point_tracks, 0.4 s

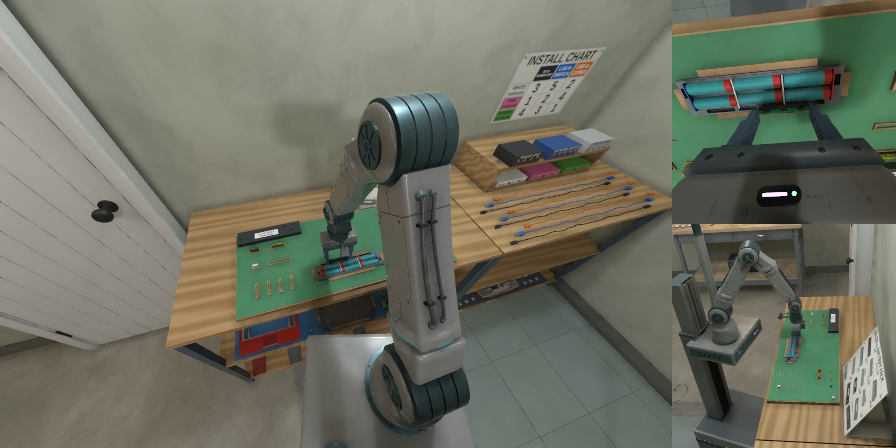R 8 109 781, 0 66 75, -96 20 -18, 72. Base. Camera 720, 0 -66 -75
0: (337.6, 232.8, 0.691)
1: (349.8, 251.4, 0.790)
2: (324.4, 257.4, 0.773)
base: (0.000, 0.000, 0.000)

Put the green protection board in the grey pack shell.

0: (337.4, 234.6, 0.698)
1: (348.3, 253.2, 0.795)
2: (325.8, 258.5, 0.781)
